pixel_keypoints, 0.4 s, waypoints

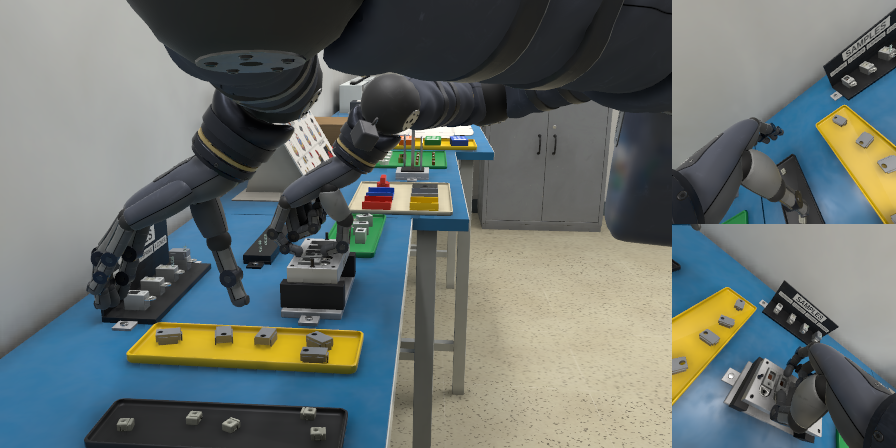R -31 45 891, 4 97 24, -98 -1 18, 13, tips 18 27 107, 18 65 108, 6 45 63, -10 43 56, -22 41 51. L -148 63 635, 1 97 26, 99 3 -13, 96, tips 15 12 123, 21 -106 124, 4 -106 125, -13 -107 122, -28 -104 102. Base. Camera 331, -1 -97 -26

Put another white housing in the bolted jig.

R471409499489545498460544499t499495500i499506500m500500500r500500501l501499501 L332409500 B500500500
